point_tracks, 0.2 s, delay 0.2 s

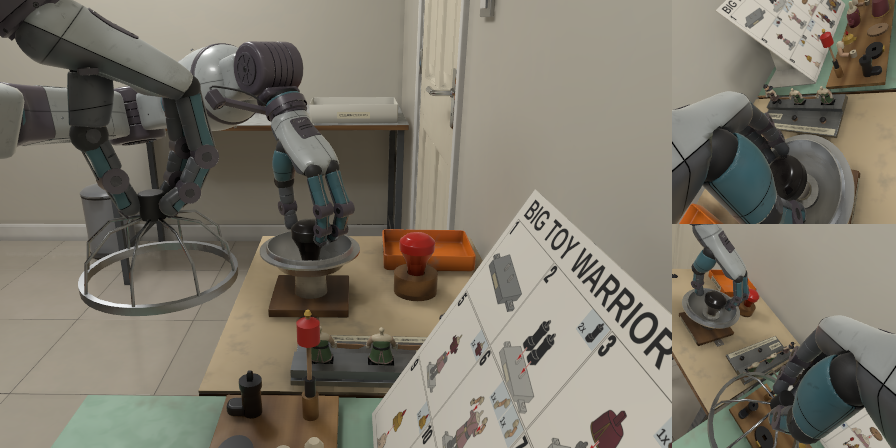R -170 -28 506, 2 94 35, 89 -17 41, 14, tips 22 39 153, 30 74 155, 6 72 155. L -43 1 841, 1 94 34, -65 -26 71, 60, tips 22 -18 153, 30 -98 155, 6 -98 155. Camera 416, -1 -94 -34
0: (130.2, 55.1, 0.465)
1: (129.7, 194.9, 0.499)
2: (167.7, 189.6, 0.513)
3: (0.022, 0.039, 0.153)
4: (0.030, 0.074, 0.155)
5: (0.006, 0.072, 0.155)
10: (304.3, 145.8, 0.800)
11: (290.8, 217.4, 0.869)
12: (323.3, 230.9, 0.813)
13: (0.022, -0.018, 0.153)
14: (0.030, -0.098, 0.155)
15: (0.006, -0.098, 0.155)

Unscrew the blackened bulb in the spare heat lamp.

0: (130.1, 54.9, 0.464)
1: (137.4, 193.6, 0.502)
2: (160.0, 190.5, 0.510)
3: (0.022, 0.052, 0.150)
4: (0.029, 0.063, 0.151)
5: (0.006, 0.069, 0.153)
10: (304.3, 146.1, 0.801)
11: (305.7, 215.5, 0.879)
12: (306.7, 233.6, 0.804)
13: (0.022, -0.017, 0.153)
14: (0.030, -0.099, 0.154)
